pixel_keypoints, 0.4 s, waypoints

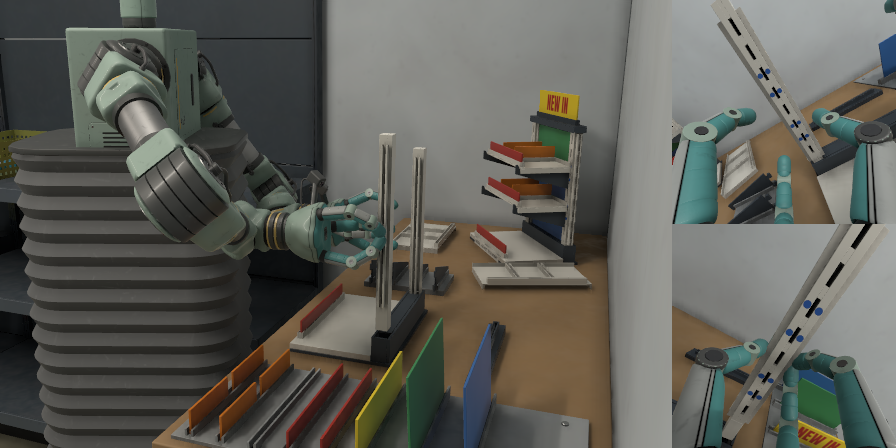R 70 15 1055, 96 2 -27, -27 24 -93, 23, tips 0 -28 146, 6 15 140, -6 13 140. L 94 7 1299, 89 10 -44, -45 23 -86, 72, tips 0 44 146, 38 -22 146, -39 -22 146. Base. Camera 1260, 0 -97 -25

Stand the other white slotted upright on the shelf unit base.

R471533506547533499543541513t500526488i492484492m508486492 L492494500540512502558496498t500500500i500500500m500499500 B500500501
